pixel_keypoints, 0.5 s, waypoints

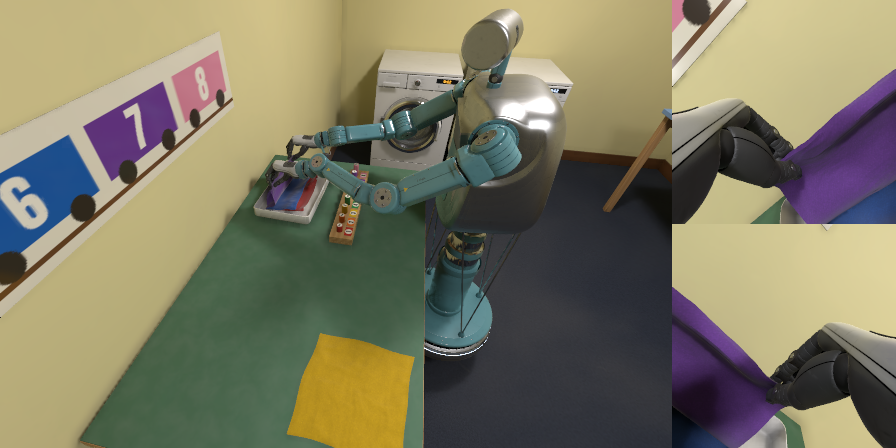R -185 -279 1391, -52 55 66, -82 -54 -19, 0, tips 15 38 126, 21 53 126, 5 52 127. L -232 -156 1249, -52 55 66, 82 54 20, 0, tips 15 -38 125, 21 -53 126, 4 -52 126. Base. Camera 818, 1 -75 -66

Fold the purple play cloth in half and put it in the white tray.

R473375507464410508458404507t502520493i499489495m500493496 L456412507447447507442443508t501482493i499513495m501506496 B500500500
